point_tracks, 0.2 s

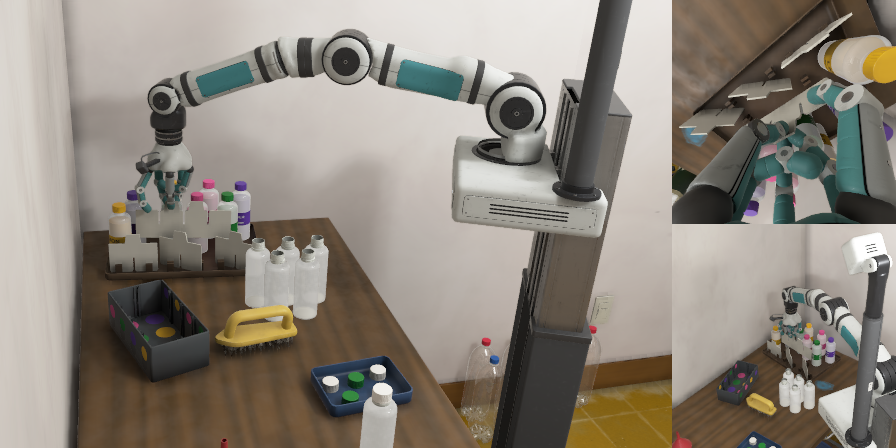R -381 -48 1753, -6 91 41, -19 -42 89, 1, tips 0 -4 145, 51 -16 147, 6 9 145, -6 9 145, 20 7 93. Base. Camera 854, 6 -91 -41
0: (168.4, 153.0, 1.703)
1: (170.0, 204.0, 1.744)
2: (170.1, 200.4, 1.763)
3: (0.000, -0.004, 0.145)
4: (0.051, -0.016, 0.147)
5: (0.006, 0.009, 0.145)
6: (-0.006, 0.009, 0.145)
7: (0.020, 0.007, 0.093)
base: (0.000, 0.000, 0.000)

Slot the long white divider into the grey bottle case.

0: (168.0, 136.6, 1.688)
1: (169.6, 188.4, 1.728)
2: (169.7, 185.1, 1.746)
3: (0.000, 0.013, 0.133)
4: (0.050, -0.016, 0.147)
5: (-0.003, -0.004, 0.135)
6: (0.003, -0.004, 0.135)
